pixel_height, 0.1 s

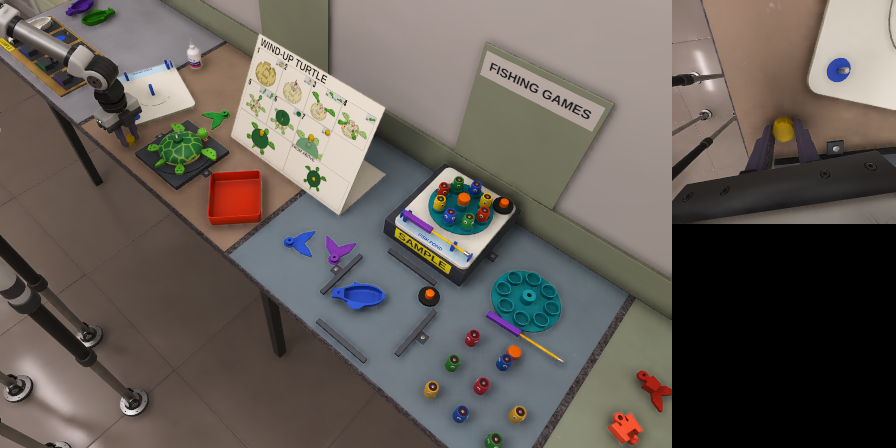R -570 1020 1035, 0 100 0, 59 0 80, 27. Base. Camera 1036, 1 81 59, 100 -1 0

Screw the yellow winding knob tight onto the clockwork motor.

R126132038500500500494 B500500500
